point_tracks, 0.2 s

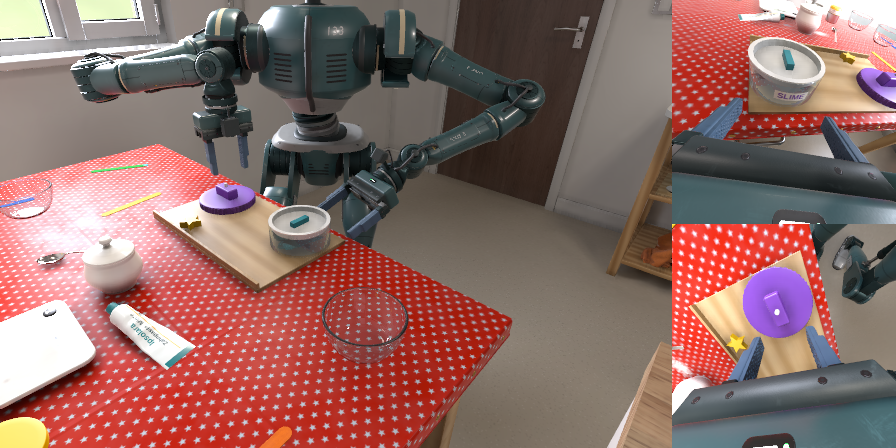R -236 -129 907, 0 87 49, 80 -30 52, 60. L 4 -10 858, -77 61 -19, -52 -43 73, 110. Base. Camera 1196, 0 -87 -50
0: (220.9, 109.9, 0.848)
1: (211.1, 168.6, 0.886)
2: (245.0, 160.6, 0.927)
10: (380.2, 184.4, 0.881)
11: (321.6, 205.6, 0.906)
12: (354.4, 232.1, 0.810)
base: (0.000, 0.000, 0.000)

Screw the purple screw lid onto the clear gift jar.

0: (214.1, 108.0, 0.861)
1: (206.3, 166.6, 0.897)
2: (237.2, 157.1, 0.946)
10: (380.2, 184.4, 0.881)
11: (321.6, 205.7, 0.906)
12: (354.5, 232.2, 0.810)
